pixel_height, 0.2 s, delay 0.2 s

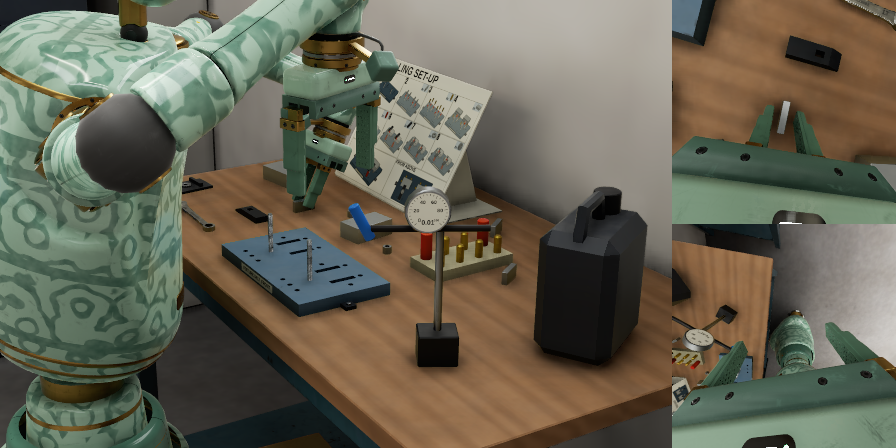R -7 383 1182, -1 100 0, -63 0 -78, 110. L -63 692 1969, -37 90 -24, -54 0 84, 29. Base. Camera 716, 0 35 94, 100 1 0

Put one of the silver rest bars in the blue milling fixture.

R331169333 L304198023500500500471 B500500500
